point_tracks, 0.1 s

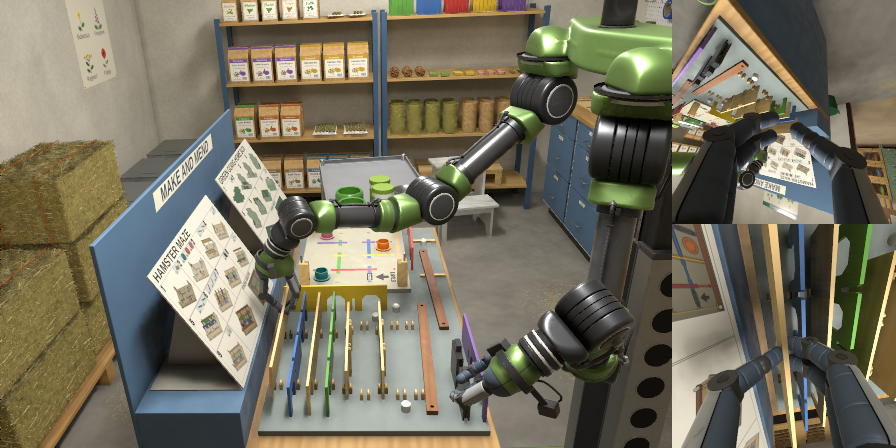R -125 196 1314, 14 90 40, 99 -11 -9, 0, tips 0 -8 144, 12 8 146, -12 8 146. L 199 258 861, -43 48 76, -67 39 -63, 13, tips 0 15 146, 12 -14 146, -12 -15 147. Base. Camera 1710, -4 -91 -40
0: (273.1, 261.2, 1.266)
1: (278.2, 305.8, 1.315)
2: (286.5, 305.0, 1.313)
3: (0.000, -0.008, 0.144)
4: (0.012, 0.008, 0.146)
5: (-0.012, 0.008, 0.146)
10: (515.2, 366.3, 0.769)
11: (457.3, 394.3, 0.851)
12: (468.2, 382.2, 0.871)
13: (0.000, 0.015, 0.146)
14: (0.012, -0.014, 0.146)
15: (-0.012, -0.015, 0.147)
base: (0.000, 0.000, 0.000)

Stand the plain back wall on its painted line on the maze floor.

0: (275.1, 237.2, 1.254)
1: (280.2, 283.4, 1.302)
2: (288.6, 282.6, 1.300)
3: (0.000, 0.024, 0.122)
4: (0.012, -0.019, 0.130)
5: (-0.012, -0.018, 0.130)
10: (515.3, 366.2, 0.770)
11: (457.2, 394.3, 0.851)
12: (468.4, 382.0, 0.871)
13: (0.000, 0.015, 0.145)
14: (0.012, -0.015, 0.147)
